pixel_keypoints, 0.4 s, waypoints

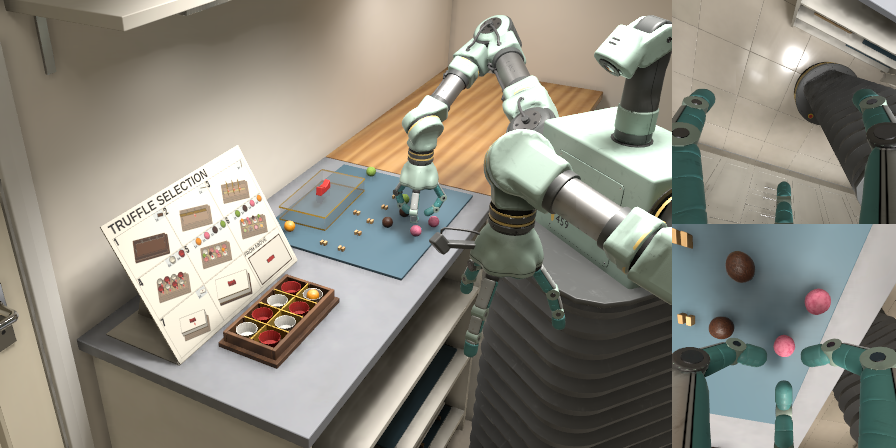R 196 -18 1783, 0 87 50, 72 35 -60, 37, tips 0 -27 132, 23 13 133, -23 13 133. L 228 130 1030, 0 87 50, -40 -46 80, 142, tips 0 82 147, 71 -41 147, -71 -41 147. Base. Camera 1786, 0 -87 -50

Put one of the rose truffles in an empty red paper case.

R581443512568502511589515511i501500500m500500500 L671528499629591499696688499 B500500500
